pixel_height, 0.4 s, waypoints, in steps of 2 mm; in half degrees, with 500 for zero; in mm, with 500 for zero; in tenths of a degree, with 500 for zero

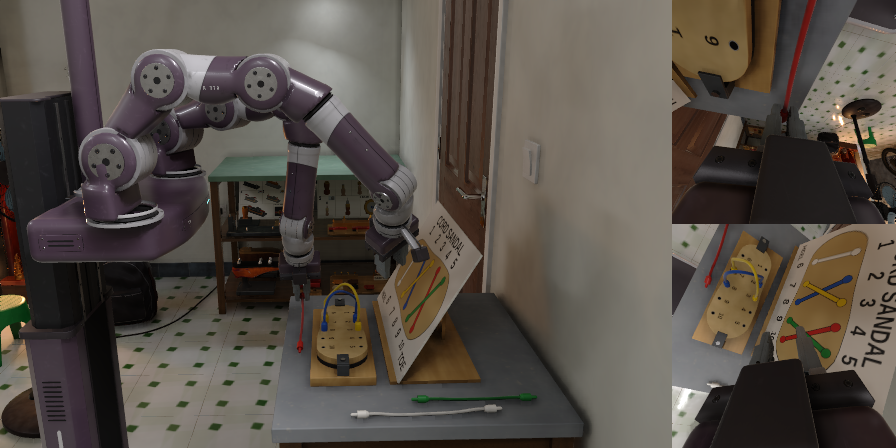R 105 406 1131, 5 82 57, 76 -40 51, 34. L -88 569 1377, 1 91 42, -100 2 -3, 12. Base. Camera 1433, 0 27 96, 100 1 0

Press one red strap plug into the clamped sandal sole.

R391263513500500500500 L294259478495486474488 B500500500
